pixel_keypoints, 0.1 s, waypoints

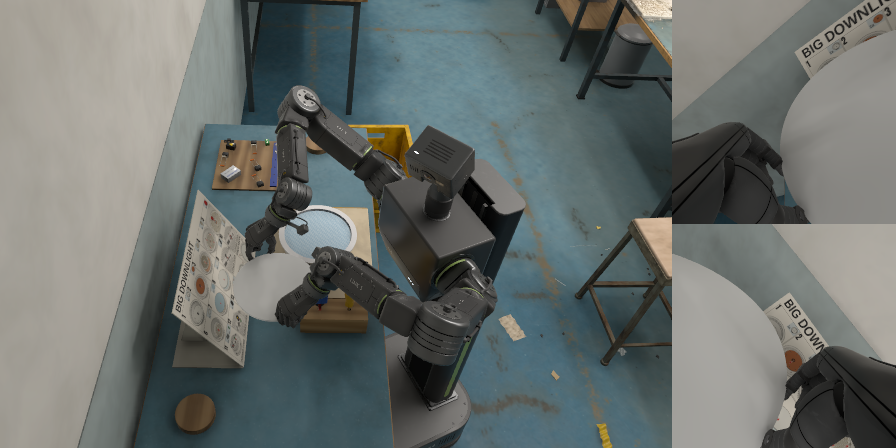R -194 82 1472, -5 68 73, -91 27 -31, 20, tips 12 17 105, 13 62 105, 5 37 63, -9 34 55, -18 33 50. L -104 223 1347, -5 68 73, 91 -27 32, 19, tips 13 -17 104, 13 -62 105, 6 -36 62, -8 -33 55, -18 -33 50. Base. Camera 1410, 5 -68 -74

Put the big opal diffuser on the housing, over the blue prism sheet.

R423501499430546497420549501t510503499i501497500m500500499r500501499l500501499 L454592501461634500449641502t510497499i501501500m500500500r500500500l500500500 B499499500
